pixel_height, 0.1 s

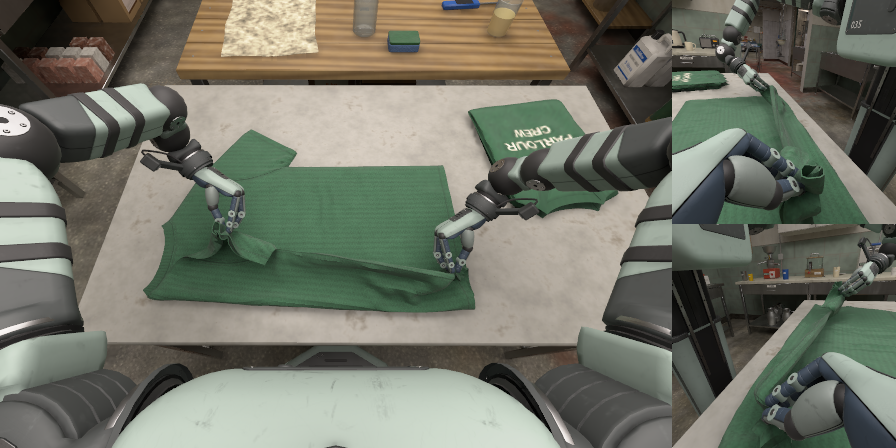R 226 570 204, 0 63 -78, -100 4 4, 0, tips 12 28 105, 18 40 105, 4 42 106, -11 39 102. L -210 527 271, 0 63 -78, -100 -6 -5, 0, tips 13 -32 105, 18 -43 106, 3 -41 106, -10 -39 103. Base. Head 0 62. Camera 642, 0 88 47, 100 0 0

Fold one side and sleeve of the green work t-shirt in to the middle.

R448263061494499501500t507540476i496477486m500488493r500499500 L231224092494501499500t506460474i497525486m501512493r500500500 B500500500 E500499
